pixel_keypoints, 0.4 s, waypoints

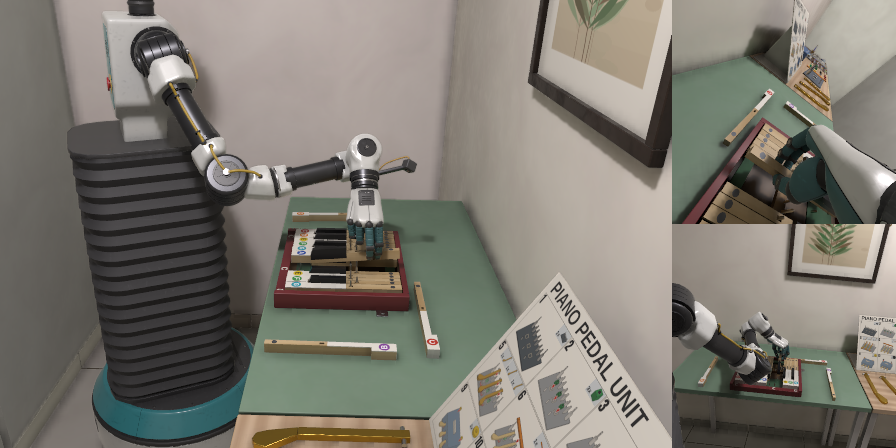R 81 61 1273, 2 93 36, 0 36 -93, 8, tips 15 35 124, 24 57 125, 6 58 125, -10 42 56, -22 41 51. Base. Camera 665, 2 -91 -42

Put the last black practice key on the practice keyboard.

R534471504535544501535550507t501514496i499493498m500494497r500500500l501499501 B500500500
